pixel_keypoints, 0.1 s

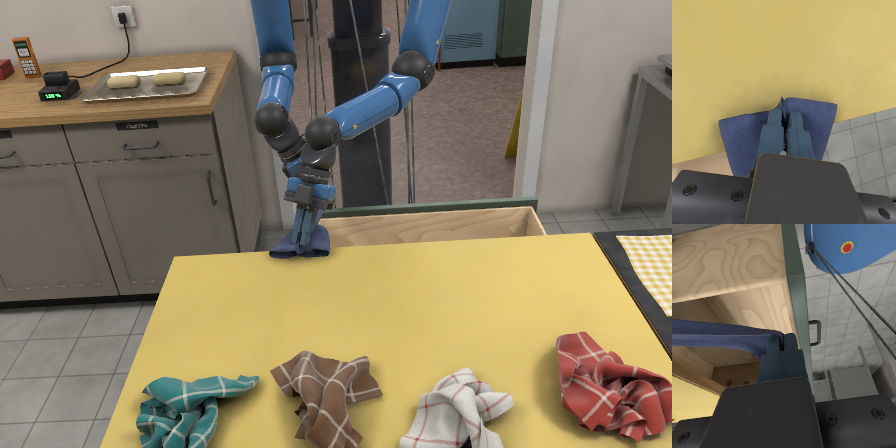R -28 -70 1451, 53 74 43, 2 -51 86, 3. L -74 31 1277, -21 97 13, -93 -24 29, 7. Base. Camera 1547, -7 -84 -54

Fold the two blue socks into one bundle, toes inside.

R461394508488452513489448508 L476434503460515502469518503 B500500500
